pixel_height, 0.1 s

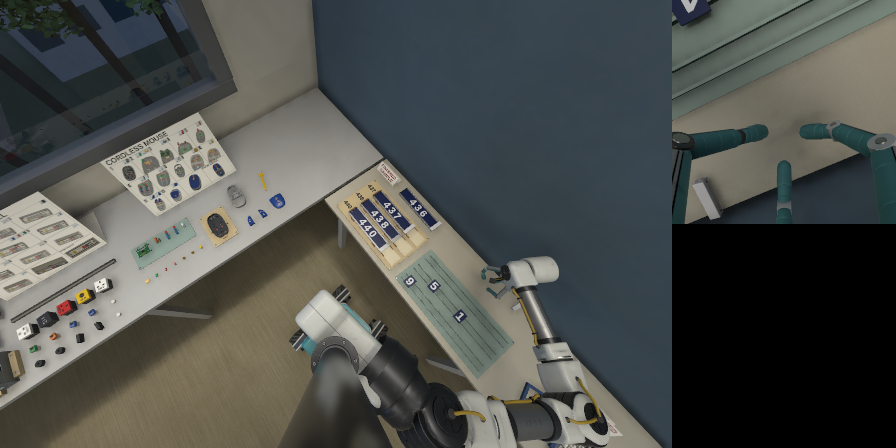R 614 1100 173, 3 100 2, 32 -3 95, 38, tips 0 -25 200, 22 13 200, -22 13 199. Base. Camera 1145, 0 93 36, 100 1 0

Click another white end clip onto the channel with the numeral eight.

R506296037501521499499t500500500i500500500m500500500 B500500500
